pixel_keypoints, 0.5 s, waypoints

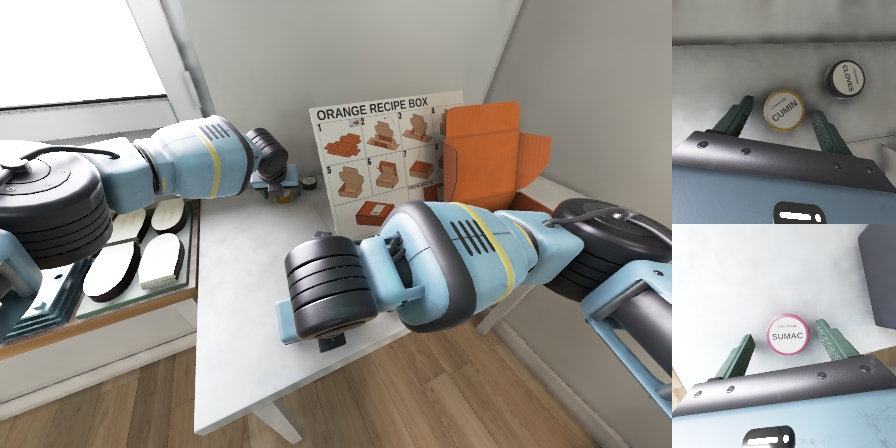R -25 164 374, -9 52 85, 95 -20 23, 86. L -158 -90 657, -7 27 96, 99 -8 9, 82. Base. Head 0 41. Camera 388, 0 -75 -66

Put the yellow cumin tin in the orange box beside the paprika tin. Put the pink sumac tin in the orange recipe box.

R487624504463654514504636492 L437424502458452499434455504 B500500500 E499500
